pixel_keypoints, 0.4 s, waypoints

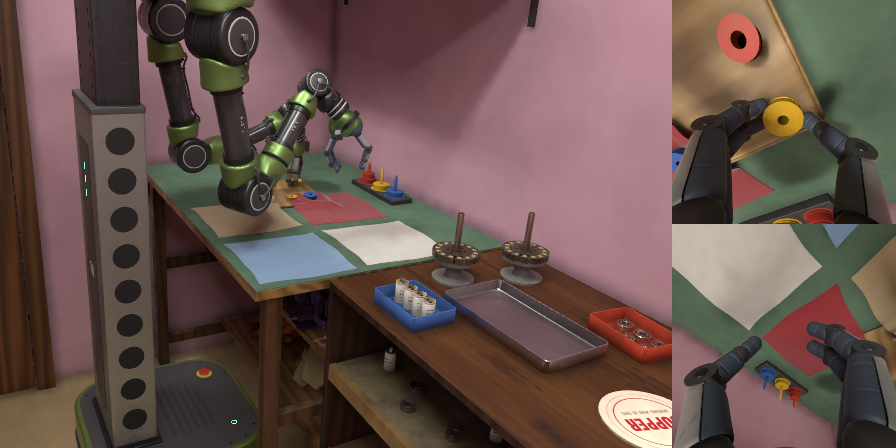R 37 -161 1770, 11 88 46, -98 2 19, 49, tips 0 -34 145, 12 33 146, -12 33 146. L -136 -148 2165, -7 94 35, 20 -33 92, 36, tips 0 27 145, 12 -25 146, -12 -26 147. Base. Camera 1445, 6 -94 -35

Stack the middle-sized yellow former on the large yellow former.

R508348500526410500498411501t500500500i500501500m500501500 L460377499460427496457432502t500488497i500510497m500511497 B500500500
